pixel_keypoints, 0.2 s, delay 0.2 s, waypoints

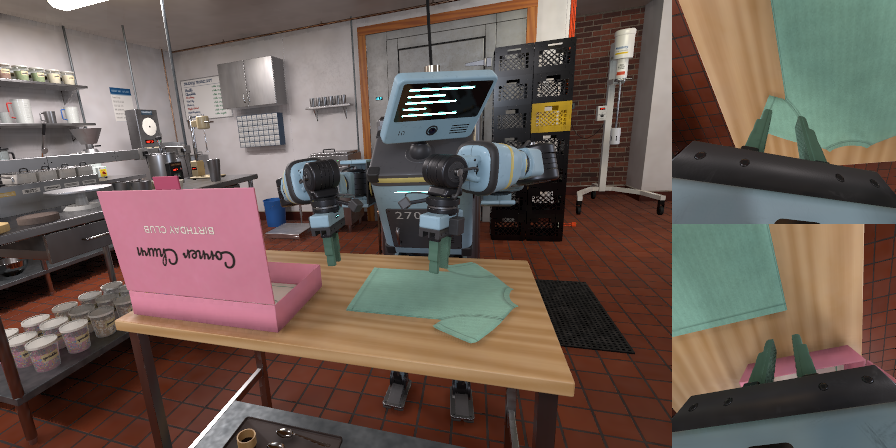R -5 86 927, 14 97 19, -34 23 -91, 24. L 228 91 830, 0 97 23, 66 -17 73, 34. Base. Camera 436, -7 -97 -24

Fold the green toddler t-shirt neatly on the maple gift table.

R489480502500546500494555500 L604481500607555500595564500 B500528499
